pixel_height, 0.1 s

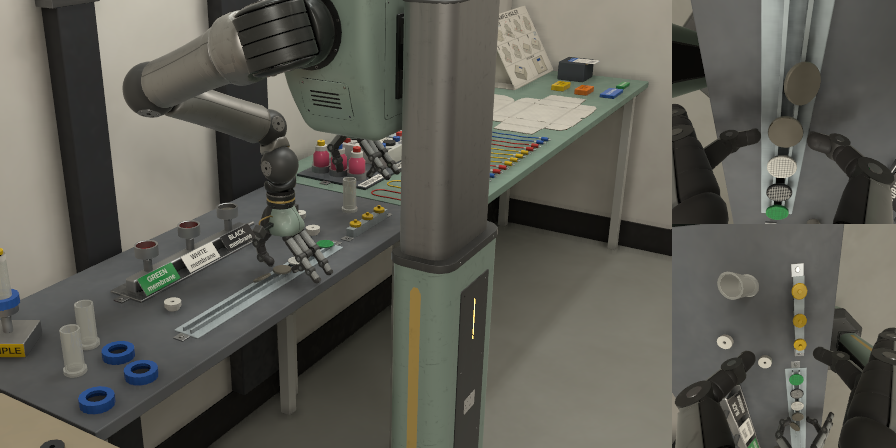R 39 664 1980, 0 100 0, 84 0 -54, 65, tips 0 -42 141, 23 102 130, 0 41 142, -23 102 130. L -121 788 1692, -1 100 0, -84 0 54, 48, tips 0 34 130, 23 -103 129, 0 -32 131, -23 -102 129. Base. Camera 806, 0 38 93, 100 1 0

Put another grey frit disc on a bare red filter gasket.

R354169142500500500501t500499500i500502498m500500500r500502498 L282269016500500500486t500494499i500500500m500506499r500501500 B500500500
